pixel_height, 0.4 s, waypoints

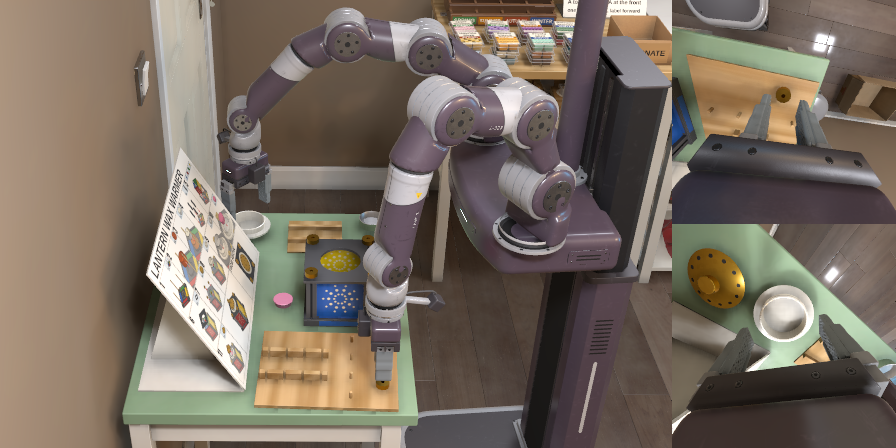R -179 1143 1754, 0 100 0, 68 0 73, 92. L 99 1151 1253, 1 100 0, 0 0 -100, 37. Base. Camera 1213, 1 56 83, 100 -1 0

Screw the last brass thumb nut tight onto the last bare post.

R246204070 L382380023500499500500 B500500500
